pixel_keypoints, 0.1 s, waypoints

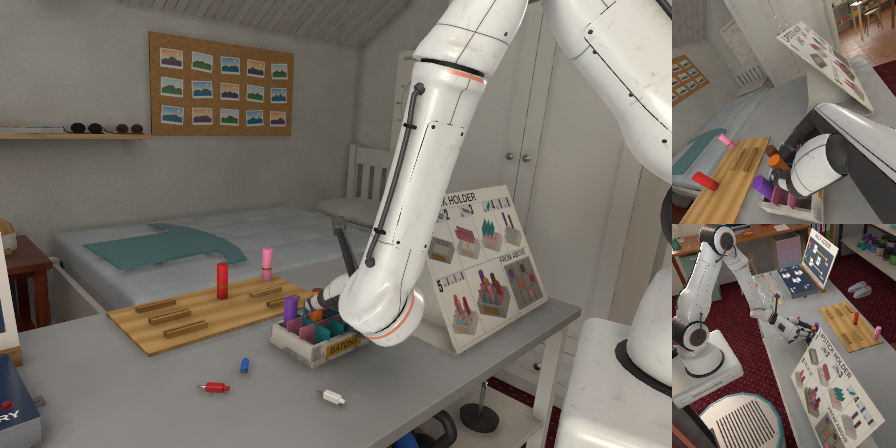R -25 138 854, -66 27 70, 72 -5 70, 7, tips 20 45 177, 22 85 177, 9 63 91, -15 61 81, -31 59 73. Base. Camera 432, 7 -97 -24

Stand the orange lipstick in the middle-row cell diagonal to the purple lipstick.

R533605503482622506490620500t500506499i501494499m500500500r501500499l501499500 B500499500
